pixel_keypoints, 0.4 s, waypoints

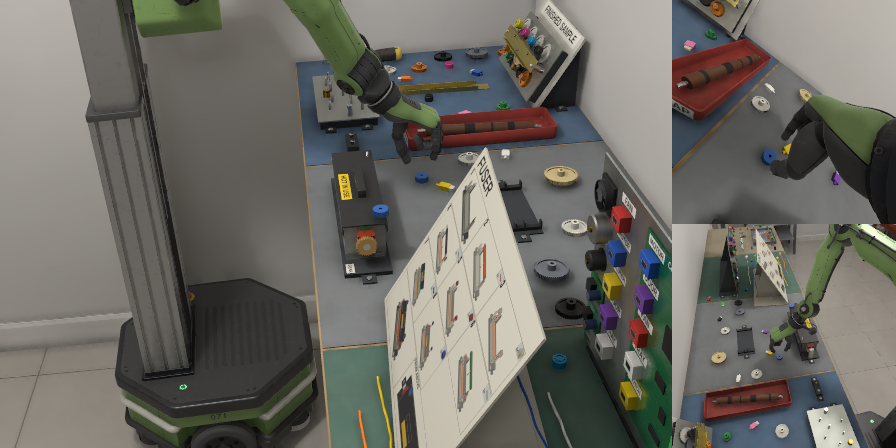R 160 -130 1663, 11 83 54, 99 -13 1, 22, tips 15 21 124, 15 72 125, 6 43 74, -10 40 66. Base. Camera 843, -6 -84 -53

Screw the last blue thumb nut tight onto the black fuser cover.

R579328507571415508595410507t500500500i500500500m500500500r500500500 B500500500
